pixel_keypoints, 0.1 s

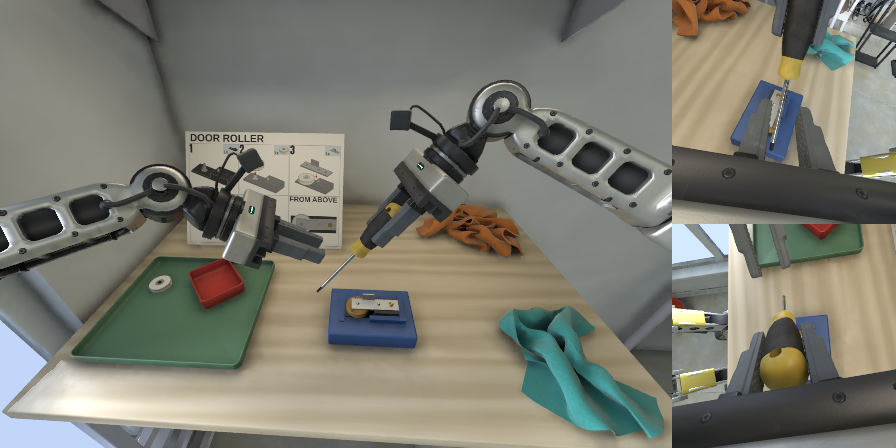R 65 9 409, -62 69 38, -8 -54 84, 33. L -33 36 412, 86 35 38, 13 57 -81, 24. Base. Head -9 34. Camera 469, 0 -82 -57

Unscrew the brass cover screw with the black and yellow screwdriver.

R599404482550517513544494492 L414499548488558540486531538 B500500500 E501500
